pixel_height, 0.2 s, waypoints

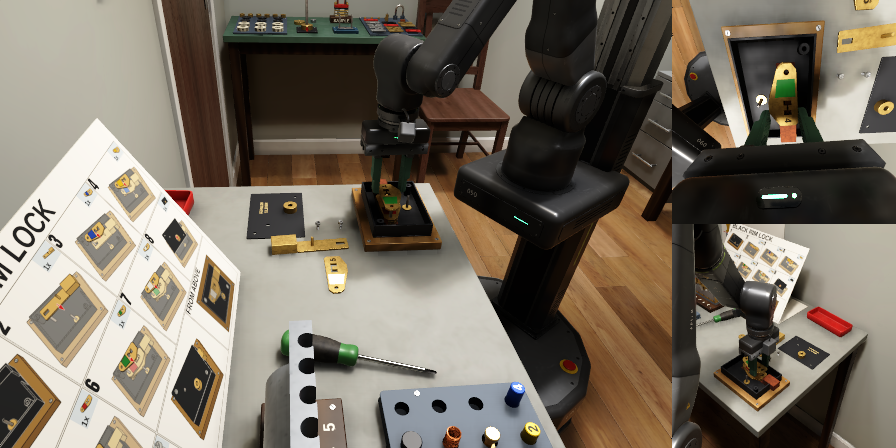R 113 424 723, 0 100 0, -99 0 -13, 39. Base. Camera 489, 2 58 81, 100 -3 0

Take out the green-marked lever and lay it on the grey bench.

R390179080500500500491
